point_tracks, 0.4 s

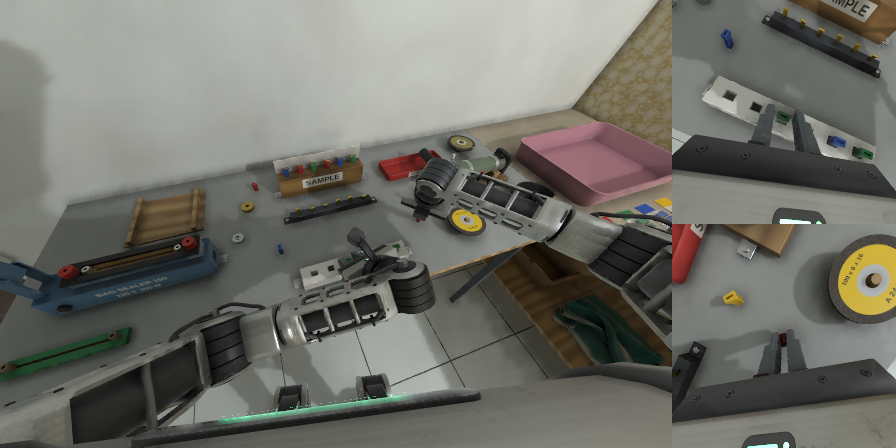R 240 -27 632, 21 30 93, 86 40 -32, 10. L 30 83 520, -37 -4 93, 85 -41 32, 26. Base. Head -6 52. Camera 516, 0 -62 -79
0: (427.6, 195.8, 0.520)
1: (415.0, 211.2, 0.637)
2: (425.2, 215.3, 0.627)
10: (376.1, 271.0, 0.409)
11: (356.3, 254.2, 0.527)
12: (339.7, 263.3, 0.513)
base: (0.000, 0.000, 0.000)
head: (-0.104, 0.908)

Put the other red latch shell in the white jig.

0: (419.8, 191.9, 0.484)
1: (411.6, 210.2, 0.598)
2: (418.6, 213.7, 0.591)
10: (355.9, 253.5, 0.409)
11: (345.4, 238.4, 0.530)
12: (324.0, 247.5, 0.515)
